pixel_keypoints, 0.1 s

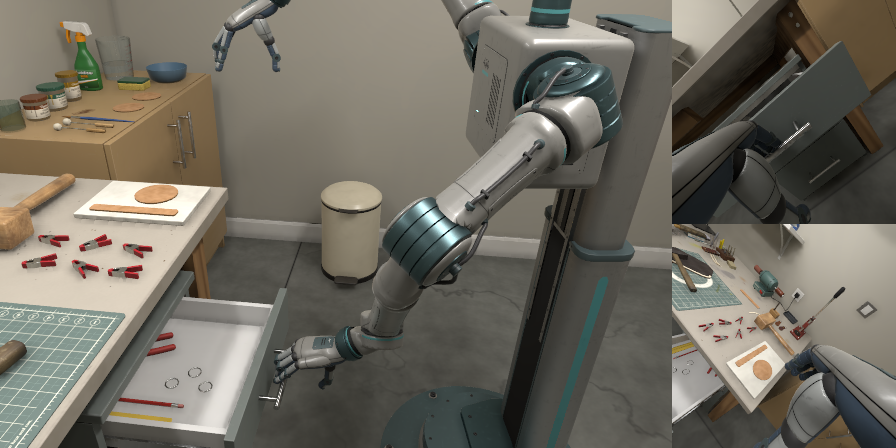R -179 -319 1049, -1 87 49, -99 5 -11, 93, tips 15 -10 122, 21 103 119, 4 105 123, -13 105 119, -28 101 98. L -70 310 1059, -29 82 49, 95 31 4, 76, tips 15 -3 122, 21 -96 121, 4 -93 123, -12 -94 120, -28 -93 103. Camera 798, 1 -87 -49

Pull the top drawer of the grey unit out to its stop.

R406167500 L498665497502739497460718497t500500500i500504501m500500500r500500500l500501500
